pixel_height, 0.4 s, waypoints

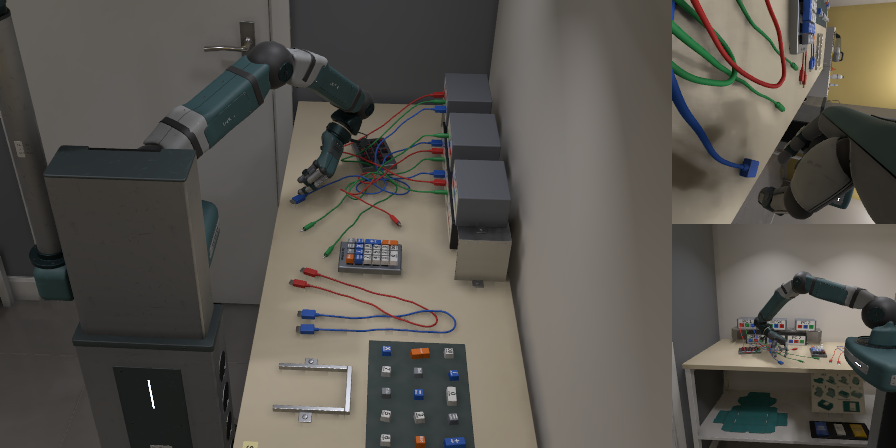R -78 1138 1674, -73 69 -3, 4 0 -100, 20, tips 15 22 124, 15 71 125, 7 43 74. Base. Camera 1184, 0 60 80, 100 0 0

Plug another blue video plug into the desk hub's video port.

R302196011500500500501t500500500i500500500m500500500 B500500500
